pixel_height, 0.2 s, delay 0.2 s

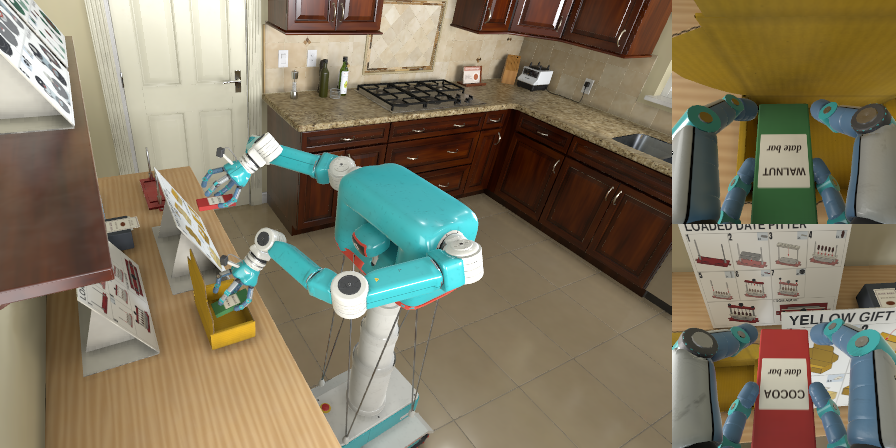R -309 670 1129, -72 62 -31, 11 54 83, 63, tips 0 -36 123, 36 0 123, 0 40 123, -40 0 123. L -237 895 926, -55 77 -32, -82 -44 37, 63, tips 0 37 123, 37 0 123, 0 -40 123, -40 0 123. Base. Camera 1029, 5 55 83, 100 -9 0

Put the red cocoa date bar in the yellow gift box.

R212193359500500500485t500499499i500500500m500462485r538500485 L224296131502499500485t500500500i500500500m500538485r538500485 B500500500
